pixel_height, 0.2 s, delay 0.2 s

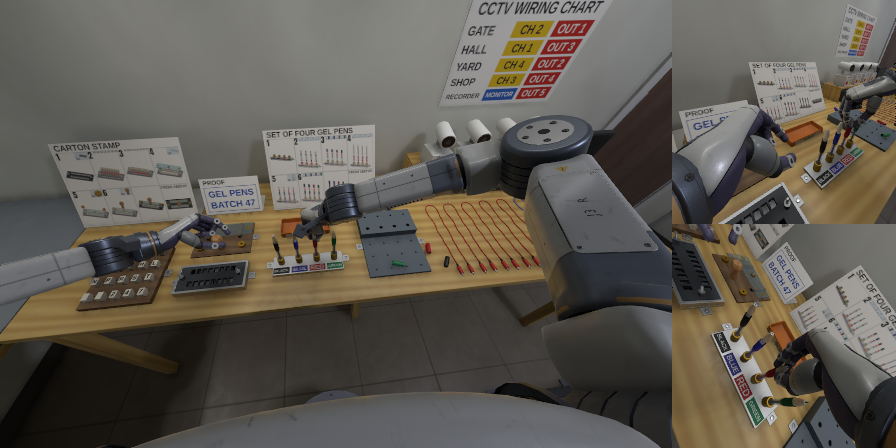R -62 517 407, 0 100 0, -64 1 76, 2, tips 15 38 124, 24 56 126, 6 55 126, -11 43 56, -22 42 50. L -305 479 372, 72 68 12, -13 30 -94, 10, tips 15 -29 124, 15 -64 125, 7 -44 74, -10 -40 66, -21 -39 60. Base. Head -7 49. Camera 654, 0 75 66, 100 0 0

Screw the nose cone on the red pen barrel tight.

R313235138500601500498t502510497i498495498m500496498r500500500l500500500 L222237175500500500501t500500500i500500500m500500499l500500500 B500500500
